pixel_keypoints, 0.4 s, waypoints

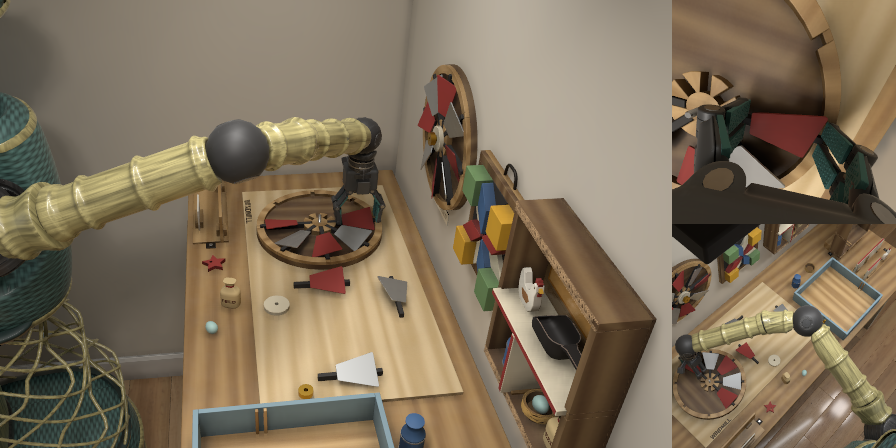R 55 -22 1820, -5 82 57, 99 -5 15, 90. Camera 1065, 4 -82 -57

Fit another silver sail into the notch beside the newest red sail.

R523422498498484498543480498
